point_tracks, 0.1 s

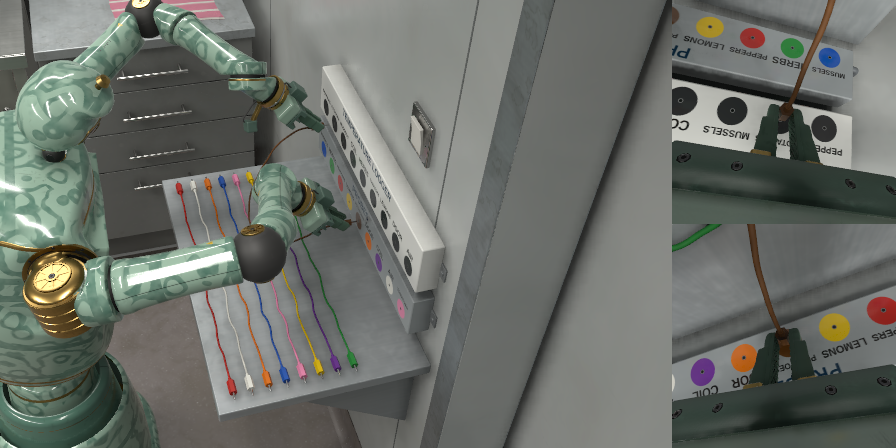R 11 -6 1712, 63 32 71, -28 -76 59, 13. L -44 -221 1760, 65 38 66, -30 -67 68, 13. Base. Camera 1269, 5 -72 -69
0: (303.1, 201.4, 1.627)
1: (342.4, 226.2, 1.703)
2: (337.9, 214.4, 1.722)
10: (277.0, 96.1, 1.681)
11: (312.8, 117.9, 1.772)
12: (317.2, 126.9, 1.749)
base: (0.000, 0.000, 0.000)

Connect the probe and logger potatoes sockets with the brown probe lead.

0: (305.1, 201.2, 1.629)
1: (343.3, 223.5, 1.708)
2: (340.7, 216.5, 1.720)
10: (279.7, 95.9, 1.682)
11: (316.3, 119.5, 1.768)
12: (319.0, 124.9, 1.755)
